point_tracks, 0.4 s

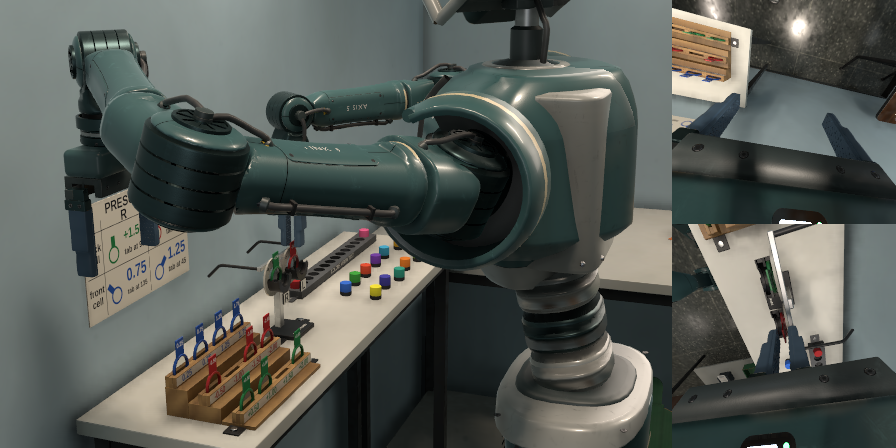R -71 24 1642, 1 96 27, -92 -9 37, 13. L -239 28 1108, 2 96 27, -38 25 -89, 110. Base. Camera 614, -2 -96 -27
0: (290.1, 165.8, 1.609)
1: (300.8, 238.4, 1.635)
2: (282.6, 236.4, 1.648)
10: (110.3, 141.6, 1.076)
11: (83.4, 265.5, 1.050)
12: (151.0, 232.9, 1.165)
base: (0.000, 0.000, 0.000)

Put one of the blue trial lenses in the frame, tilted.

0: (282.4, 151.6, 1.582)
1: (293.4, 225.6, 1.608)
2: (275.0, 223.7, 1.620)
